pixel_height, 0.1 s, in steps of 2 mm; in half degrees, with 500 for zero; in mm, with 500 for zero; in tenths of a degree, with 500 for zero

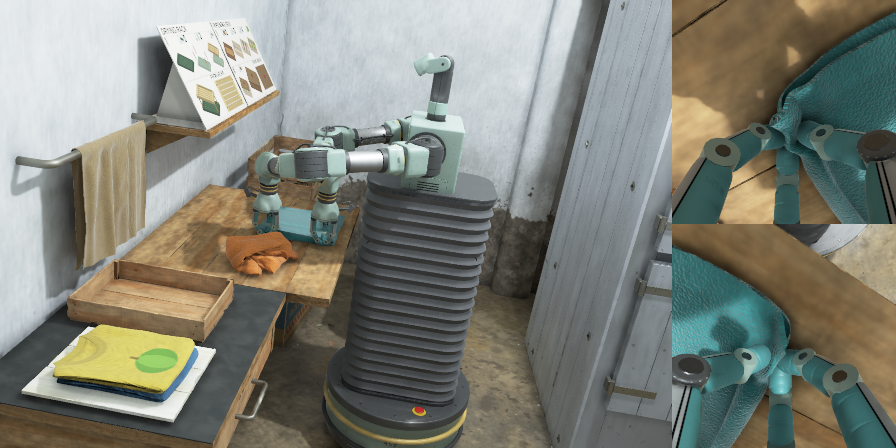R 44 777 1905, 1 99 10, -14 10 -99, 4, tips 0 -20 145, 5 0 147, -5 -1 147. L -144 776 1928, 1 99 10, 14 -10 98, 7, tips 0 19 145, 7 -1 147, -9 -1 147. Base. Camera 1593, 4 35 94, 99 -11 0

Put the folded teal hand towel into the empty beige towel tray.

R321241408500500500526t500524487i467485470m534484469 L265233407500500500519t500477487i467516471m535516470 B500500500
